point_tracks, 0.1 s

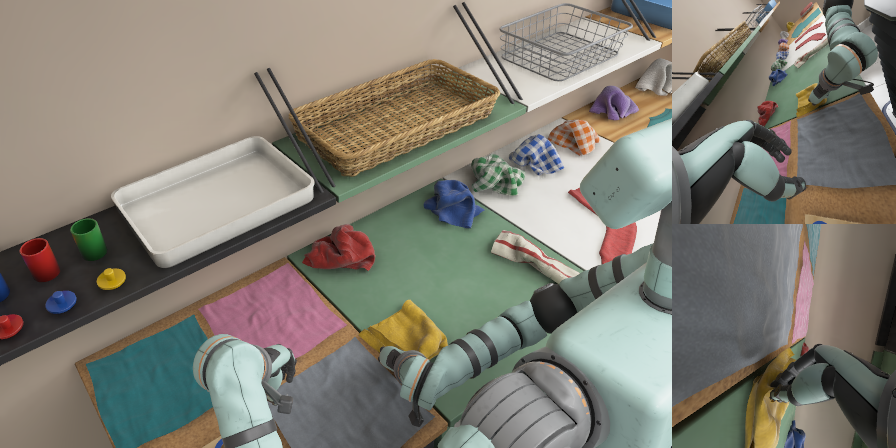R 140 276 1203, 43 15 89, -83 -34 45, 0, tips 12 36 105, 18 43 106, 5 37 105. L -89 265 951, 4 76 64, -33 62 -71, 32, tips 13 -17 105, 18 -62 105, 3 -62 105. Base. Camera 1028, -4 -76 -65
0: (382.6, 361.1, 1.096)
1: (407.7, 359.7, 1.199)
2: (399.1, 355.4, 1.208)
3: (0.012, 0.036, 0.105)
4: (0.018, 0.043, 0.106)
5: (0.005, 0.037, 0.105)
10: (271.5, 339.6, 0.874)
11: (273.4, 400.0, 0.933)
12: (286.2, 373.7, 0.970)
13: (0.013, -0.017, 0.105)
14: (0.018, -0.062, 0.105)
15: (0.003, -0.062, 0.105)
base: (0.000, 0.000, 0.000)

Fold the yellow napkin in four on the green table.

0: (382.5, 362.2, 1.096)
1: (407.5, 360.9, 1.198)
2: (399.0, 356.5, 1.207)
3: (0.014, 0.052, 0.099)
4: (0.016, 0.031, 0.100)
5: (0.004, 0.033, 0.102)
10: (271.4, 339.8, 0.874)
11: (273.3, 400.3, 0.933)
12: (286.1, 374.0, 0.970)
15: (0.003, -0.061, 0.105)
